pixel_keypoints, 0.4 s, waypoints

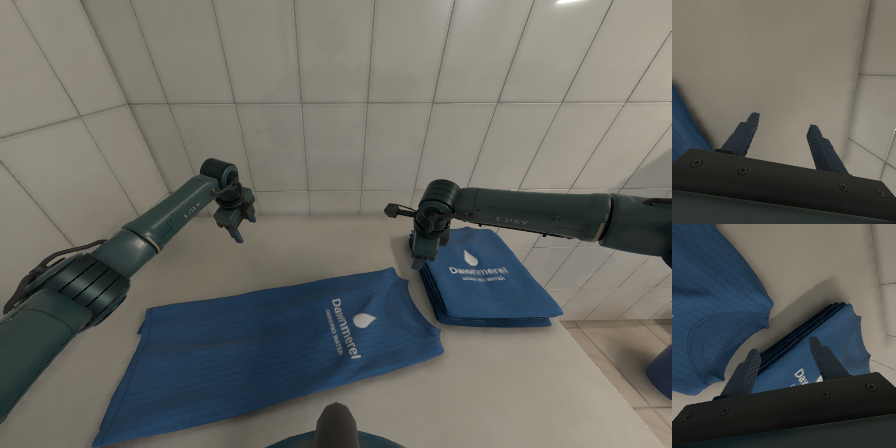R 207 71 608, 9 54 84, 27 -82 50, 66. L -262 14 696, -3 59 81, 27 -77 57, 66. Base. Head 0 36. Camera 1347, 0 -81 -59

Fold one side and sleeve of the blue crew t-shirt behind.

R550553332538619347553568357 L408471475432504464411535461 B500500500 E501500
